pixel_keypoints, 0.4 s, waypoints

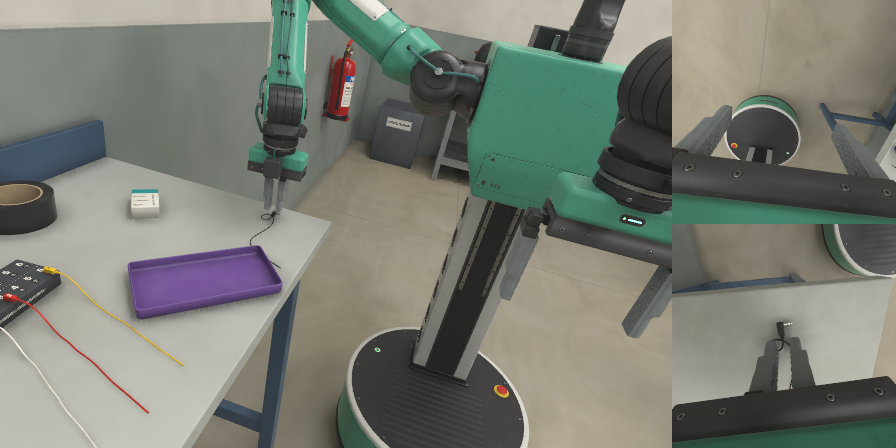R -132 -42 894, -16 87 47, 97 23 -8, 14. L 232 79 418, -16 86 48, -95 -27 16, 110. Camera 447, 17 -86 -48

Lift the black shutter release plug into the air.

R442398507 L792455501666588500801647500
